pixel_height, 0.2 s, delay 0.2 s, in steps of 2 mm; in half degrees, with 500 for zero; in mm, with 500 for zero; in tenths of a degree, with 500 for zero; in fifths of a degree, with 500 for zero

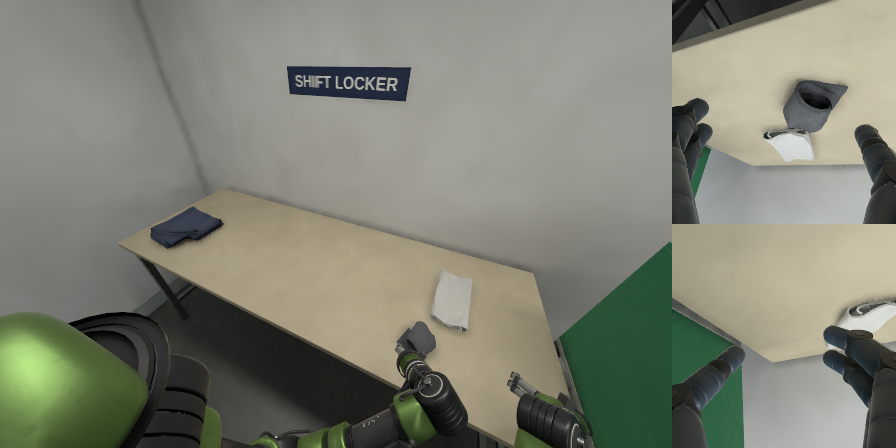R 528 713 219, 33 71 63, -84 -7 53, 68, tips 0 -43 146, 12 42 147, -12 42 147. L 242 712 280, 41 83 37, -67 0 74, 126, tips 0 72 145, 12 -71 146, -12 -71 146. Base. Head 22 36. Camera 1644, 0 59 81, 100 0 0

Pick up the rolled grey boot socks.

R533390465500500500501t500500500i500501500m500501500 L419365466500500500499t500499500i500500500m500500500 B588510515
